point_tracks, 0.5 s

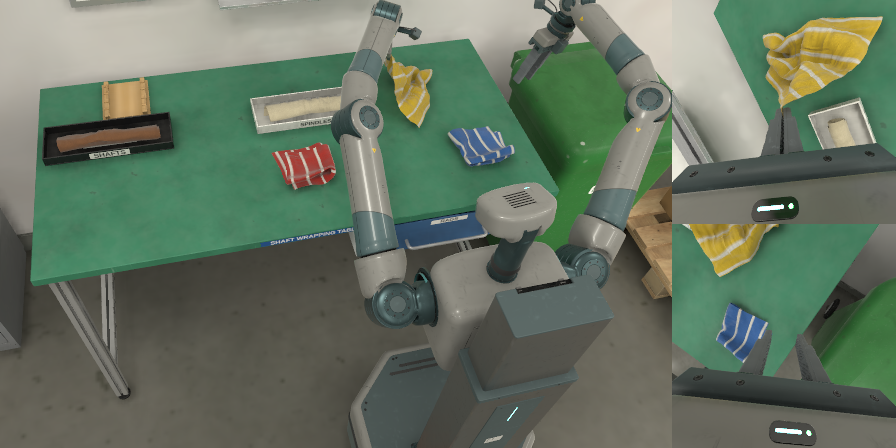R 551 -434 1825, -32 57 76, 76 -34 56, 43. L 140 -511 1864, 4 10 99, -11 99 -10, 2. Base. Camera 2195, 5 -60 -80
0: (546.1, 42.9, 1.734)
1: (516.3, 77.3, 1.807)
2: (528.9, 72.9, 1.843)
10: (383.2, 36.6, 1.745)
11: (381.2, 56.1, 1.863)
12: (381.9, 49.0, 1.865)
base: (0.000, 0.000, 0.000)

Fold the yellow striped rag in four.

0: (546.2, 43.0, 1.734)
1: (516.4, 77.3, 1.807)
2: (529.0, 72.9, 1.843)
10: (366.0, 34.1, 1.727)
11: (363.9, 53.3, 1.845)
12: (365.4, 46.9, 1.847)
